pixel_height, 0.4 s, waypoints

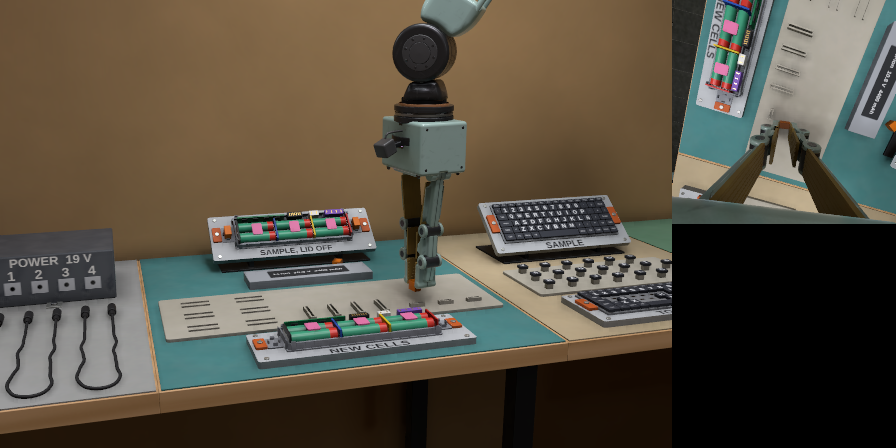R 133 369 1195, 0 100 0, -44 0 90, 19. Base. Camera 421, 0 24 97, 100 0 0

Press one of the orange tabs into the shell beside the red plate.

R435275069500513501492 B500500500
